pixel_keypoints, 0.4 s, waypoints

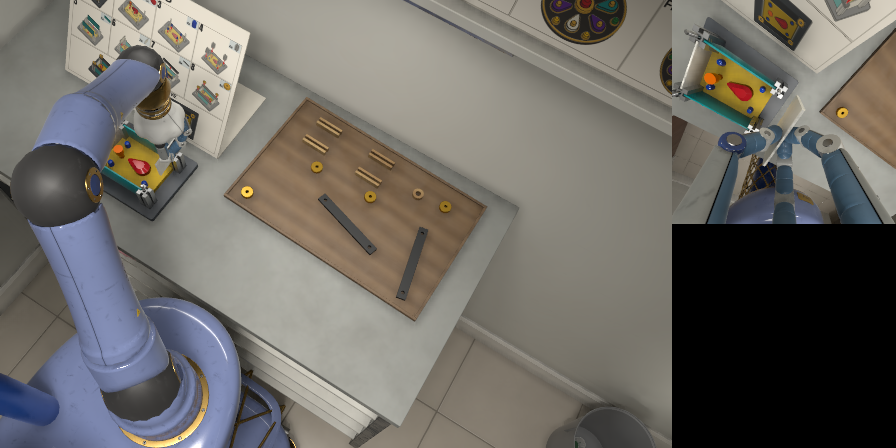R -319 -144 1214, -6 38 92, 89 45 -13, 0, tips 0 -11 146, 5 4 146, -5 4 146. Base. Camera 2079, 7 -40 -91

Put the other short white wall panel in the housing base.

R305345505312390505323399504t500515492i482489487m518489487 B500500500
